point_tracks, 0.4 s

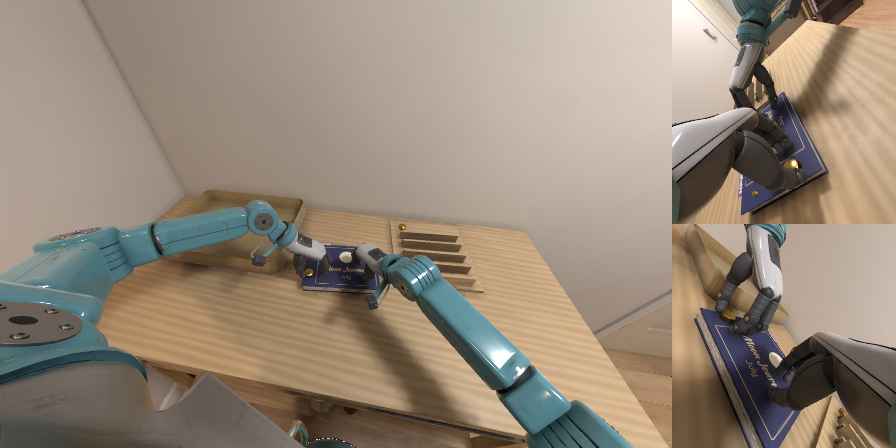R 69 127 631, -13 53 84, -42 -80 44, 20, tips 15 30 124, 21 65 126, 4 65 125. L -64 135 627, 0 75 66, -100 5 -6, 36, tips 19 -19 125, 24 -70 126, 6 -70 125. Base. Head 28 42. Camera 560, 0 -75 -67
0: (370.9, 249.7, 0.530)
1: (362.9, 274.4, 0.622)
2: (356.4, 262.0, 0.639)
3: (0.015, 0.030, 0.124)
4: (0.021, 0.065, 0.126)
5: (0.004, 0.065, 0.125)
10: (308.9, 241.6, 0.548)
11: (302.2, 271.8, 0.626)
12: (322.2, 270.6, 0.629)
13: (0.019, -0.019, 0.125)
14: (0.024, -0.070, 0.126)
15: (0.006, -0.070, 0.125)
base: (0.000, 0.000, 0.000)
head: (0.487, 0.732)

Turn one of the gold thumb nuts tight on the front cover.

0: (370.2, 255.3, 0.543)
1: (364.0, 281.6, 0.631)
2: (355.0, 264.3, 0.656)
3: (0.017, 0.014, 0.126)
10: (298.4, 242.2, 0.547)
11: (294.2, 272.8, 0.624)
12: (312.0, 270.9, 0.629)
13: (0.014, -0.024, 0.125)
14: (0.024, -0.070, 0.125)
15: (0.006, -0.069, 0.125)
head: (0.485, 0.733)
